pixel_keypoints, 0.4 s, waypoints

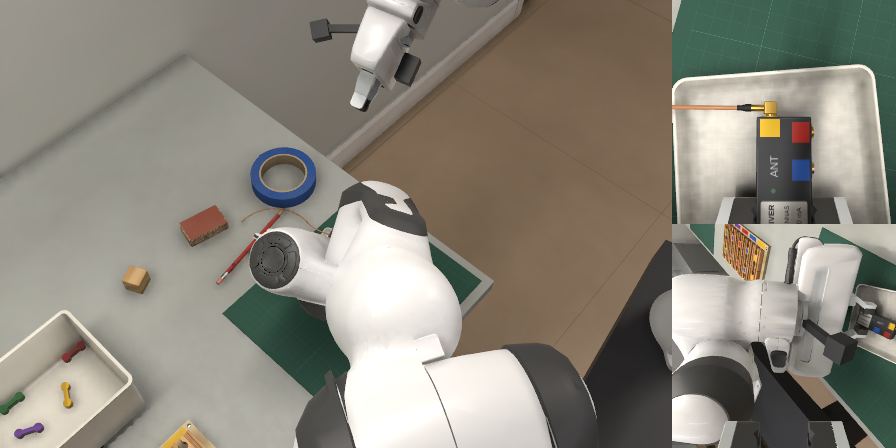R 35 -169 988, -41 91 11, 18 -3 98, 22. L -1 68 1124, 26 9 96, 87 41 -27, 24. Camera 1004, 1 -55 -84

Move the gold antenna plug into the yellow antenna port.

R560194500 L476564504503571507492563501
